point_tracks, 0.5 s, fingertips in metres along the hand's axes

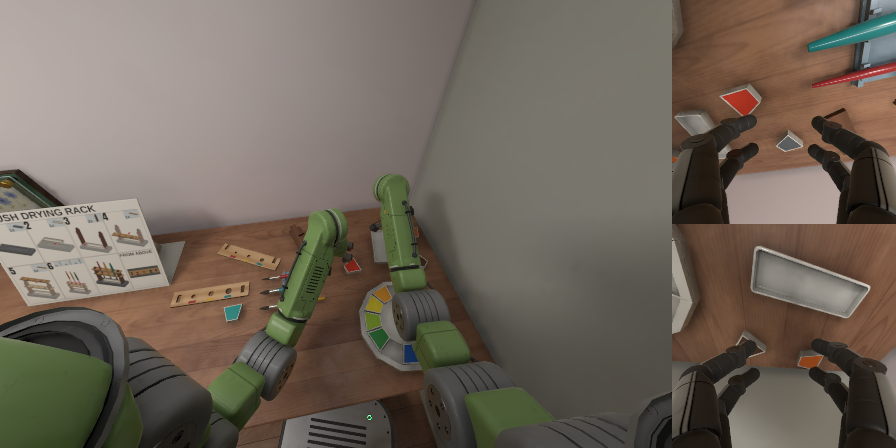R 231 45 785, 34 54 77, -30 -71 64, 60, tips 18 -38 146, 18 38 146, -18 37 146, -18 -38 147. L -10 97 742, 4 35 93, -99 -9 8, 60, tips 18 38 146, 18 -39 146, -18 -38 146, -18 37 146. Base. Camera 709, 0 -66 -75
0: (396.2, 216.6, 0.693)
1: (406.6, 244.8, 0.759)
2: (395.5, 227.5, 0.810)
3 thumb: (0.018, -0.038, 0.146)
4 index: (0.018, 0.038, 0.146)
5 middle: (-0.018, 0.037, 0.146)
6 ring: (-0.018, -0.038, 0.147)
10: (329.9, 242.2, 0.629)
11: (320.0, 250.9, 0.745)
12: (344.2, 253.4, 0.739)
13 thumb: (0.018, 0.038, 0.146)
14 index: (0.018, -0.039, 0.146)
15 middle: (-0.018, -0.038, 0.146)
16 ring: (-0.018, 0.037, 0.146)
base: (0.000, 0.000, 0.000)

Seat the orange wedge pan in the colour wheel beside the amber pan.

0: (396.1, 216.8, 0.690)
1: (406.4, 245.0, 0.757)
2: (395.3, 227.6, 0.808)
4 index: (0.018, 0.039, 0.146)
5 middle: (-0.018, 0.038, 0.146)
10: (329.5, 242.6, 0.627)
11: (319.6, 251.2, 0.743)
12: (343.9, 253.7, 0.736)
base: (0.030, -0.006, 0.061)
